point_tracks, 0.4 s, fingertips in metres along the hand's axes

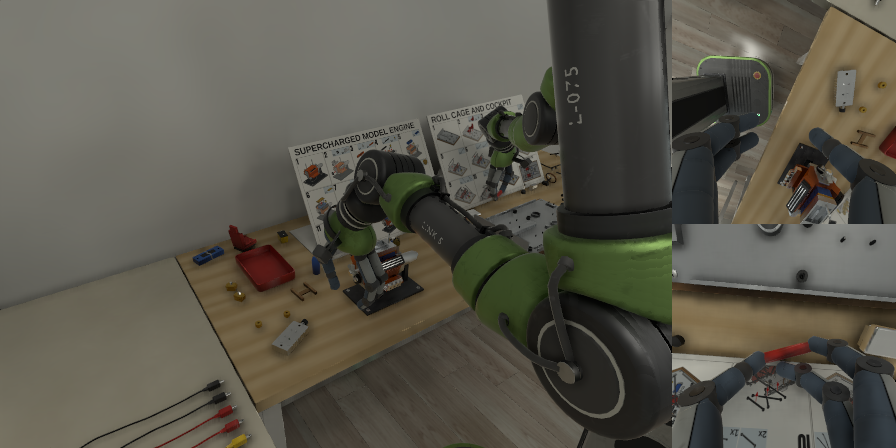R 490 -99 1337, 3 87 50, -75 35 -57, 25, tips 0 -27 144, 12 32 147, -12 -2 142. L 24 112 750, 3 87 50, -76 -30 57, 51, tips 0 35 145, 12 -33 147, -12 -34 147. Base. Camera 1421, -3 -87 -50
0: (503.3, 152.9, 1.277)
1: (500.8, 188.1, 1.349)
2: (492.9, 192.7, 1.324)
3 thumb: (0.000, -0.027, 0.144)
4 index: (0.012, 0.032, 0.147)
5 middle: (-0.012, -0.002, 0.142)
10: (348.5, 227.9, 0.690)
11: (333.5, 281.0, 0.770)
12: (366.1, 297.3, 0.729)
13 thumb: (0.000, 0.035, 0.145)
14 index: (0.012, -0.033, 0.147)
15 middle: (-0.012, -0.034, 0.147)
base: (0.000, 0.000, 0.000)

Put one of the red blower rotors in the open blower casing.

0: (498.6, 131.8, 1.193)
1: (485.9, 170.6, 1.266)
2: (478.1, 171.0, 1.253)
3 thumb: (0.000, -0.016, 0.142)
4 index: (0.012, 0.017, 0.144)
5 middle: (-0.012, -0.001, 0.142)
10: (348.4, 228.1, 0.690)
11: (333.6, 281.2, 0.770)
12: (366.0, 297.4, 0.729)
13 thumb: (0.000, 0.034, 0.145)
14 index: (0.012, -0.033, 0.146)
15 middle: (-0.012, -0.033, 0.147)
